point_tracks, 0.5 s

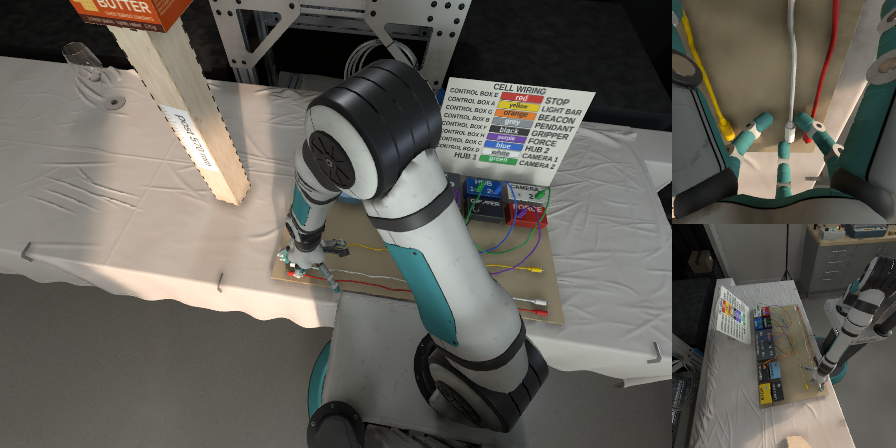R -83 113 891, -7 46 89, -88 39 -27, 117, tips 0 -118 127, 112 -37 129, 13 18 146, -35 48 146, -21 -7 146. Base. Camera 869, 0 -47 -88
0: (305.7, 245.7, 0.785)
1: (327.3, 252.1, 0.909)
2: (284.7, 272.0, 0.872)
3: (0.000, -0.118, 0.127)
4: (0.112, -0.037, 0.129)
5: (0.013, 0.018, 0.146)
6: (-0.035, 0.048, 0.146)
7: (-0.021, -0.007, 0.146)
base: (0.000, 0.000, 0.000)

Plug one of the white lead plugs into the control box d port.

0: (306.9, 240.3, 0.793)
1: (328.2, 247.3, 0.918)
2: (285.8, 266.9, 0.881)
5: (0.013, 0.019, 0.148)
6: (-0.036, 0.048, 0.146)
7: (-0.021, -0.006, 0.147)
